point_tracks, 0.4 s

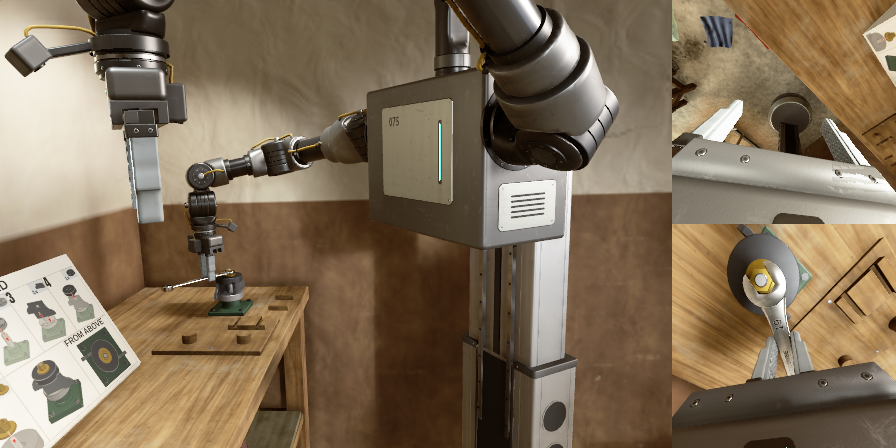R -369 150 1401, 4 99 16, 75 8 -66, 20. L -188 -21 479, 3 99 16, -42 -13 90, 110. Base. Camera 489, -4 -99 -16
0: (203.6, 234.0, 1.382)
1: (203.0, 273.9, 1.414)
2: (211.1, 276.0, 1.388)
10: (131.9, 75.6, 0.460)
11: (140.6, 196.1, 0.538)
12: (149.5, 208.9, 0.421)
base: (0.000, 0.000, 0.000)

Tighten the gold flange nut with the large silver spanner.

0: (202.5, 233.4, 1.388)
1: (204.0, 273.7, 1.414)
2: (207.4, 274.9, 1.400)
10: (132.3, 75.2, 0.461)
11: (140.9, 195.7, 0.539)
12: (149.9, 208.2, 0.422)
